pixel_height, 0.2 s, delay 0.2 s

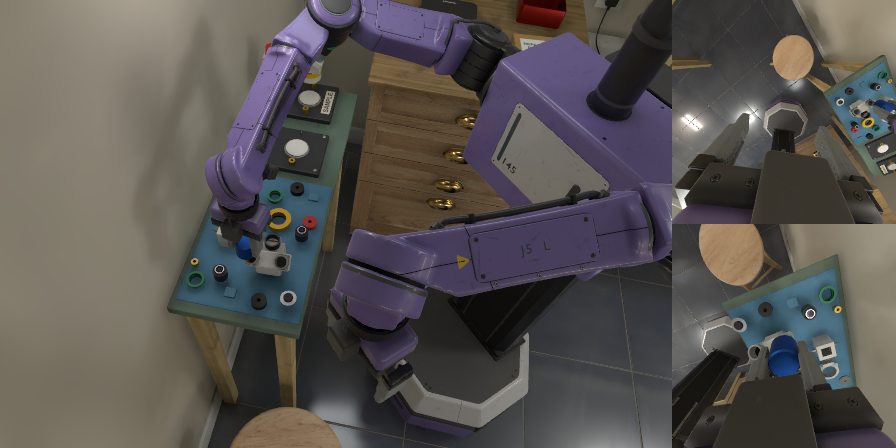R -121 852 515, 0 100 0, -93 0 36, 39. L 69 607 216, 0 100 0, -53 0 85, 94. Camera 1012, 5 83 55, 100 -6 0

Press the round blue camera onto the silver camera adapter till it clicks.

R281277114500500499461 L361353405
